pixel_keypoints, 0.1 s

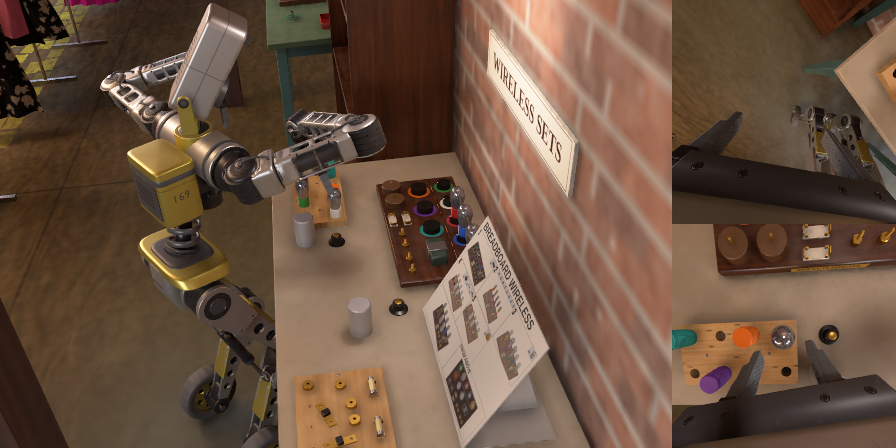R -27 -115 2035, 32 73 60, 26 54 -80, 58. L -384 -339 2298, 8 81 58, 63 41 -66, 110. Base. Camera 1216, -7 -81 -58

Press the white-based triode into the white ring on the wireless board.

R480398508490438508497458508 L374290500 B500500500
